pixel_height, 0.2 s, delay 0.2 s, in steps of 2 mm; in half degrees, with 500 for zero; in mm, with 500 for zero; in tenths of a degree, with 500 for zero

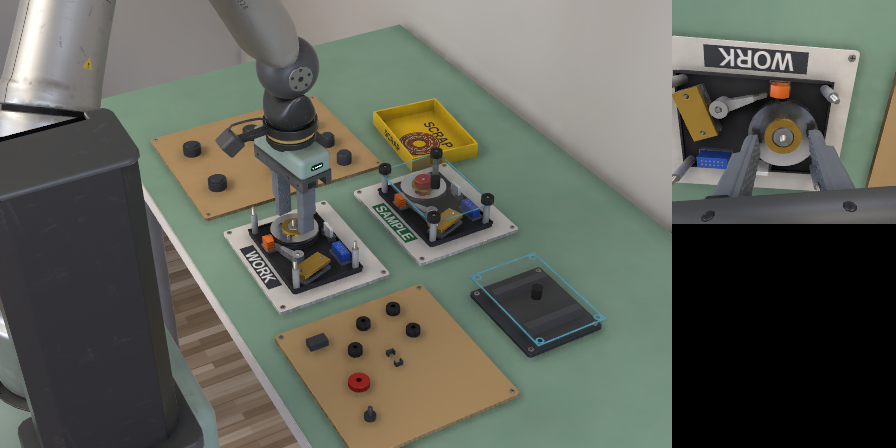R -69 808 1097, 0 100 0, -60 0 80, 43. Base. Camera 1657, -1 60 80, 100 2 0

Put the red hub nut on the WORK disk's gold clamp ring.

R302214443500538500492 B500500500
